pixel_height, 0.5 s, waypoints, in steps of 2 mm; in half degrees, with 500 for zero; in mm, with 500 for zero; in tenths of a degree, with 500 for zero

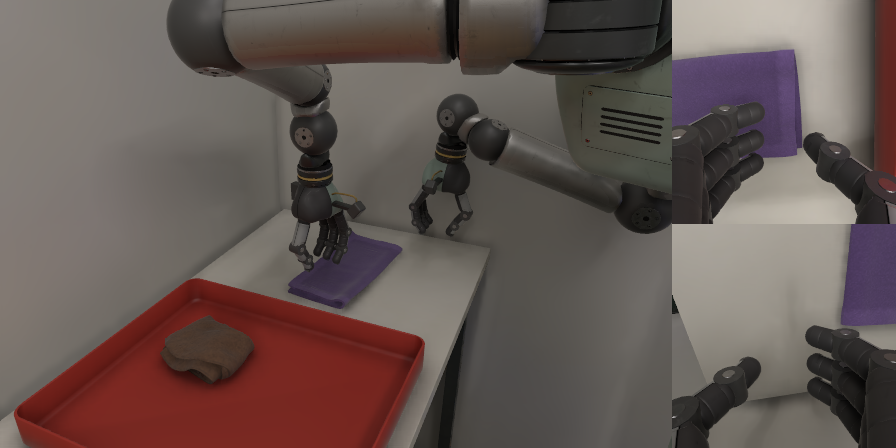R 211 479 1008, -7 100 5, -89 -8 45, 35, tips 0 -27 145, 23 25 147, 0 25 146, -23 25 146. L -31 470 856, 2 100 3, -65 3 -76, 30, tips 0 24 145, 23 -23 146, 0 -23 146, -23 -23 147. Base. Camera 1357, 0 43 90, 100 0 0

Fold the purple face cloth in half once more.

R444225439500500500501t500500500i500500500m500501500r500500500 L317256444500484499501t500500500i500500500m500500500r500500500 B500500500
